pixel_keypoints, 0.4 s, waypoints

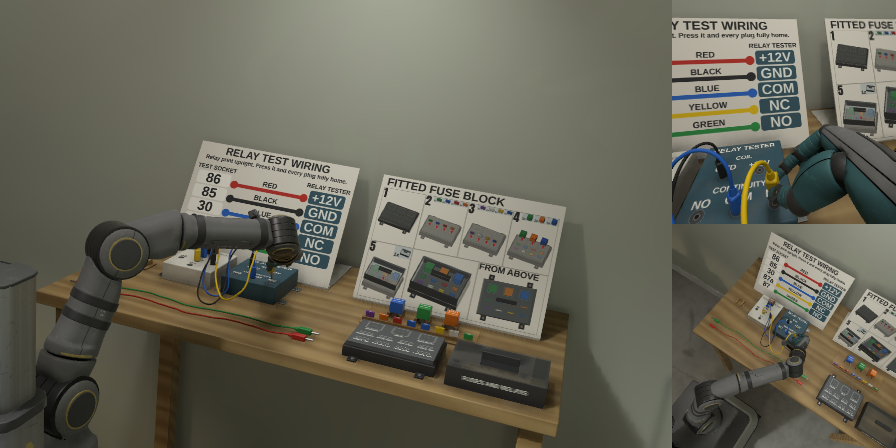R -135 88 1665, -55 47 69, 74 -10 67, 0, tips 8 29 103, 14 46 105, 5 38 53. Base. Camera 640, 11 -95 -27

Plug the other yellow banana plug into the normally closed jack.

R466521500433561500440559500t509524489i504476487m500500501 B500500500
